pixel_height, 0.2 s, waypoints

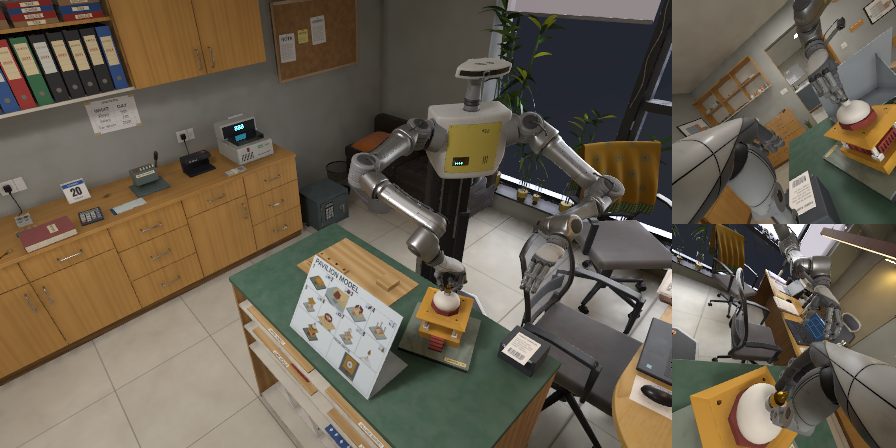R 333 962 1022, 0 100 -1, 100 0 7, 21, tips 15 32 134, 25 69 135, 7 69 135, -11 43 71. L 602 951 1012, -29 91 -30, 62 42 66, 104, tips 9 10 133, 25 -112 135, 6 -113 135, -11 -113 131. Base. Camera 1183, -3 56 83, 100 5 0

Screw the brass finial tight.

R448286221501442500501t500500500i500500500r500500499 L530283232500500500500t500500500i500500500m500500500 B501500500
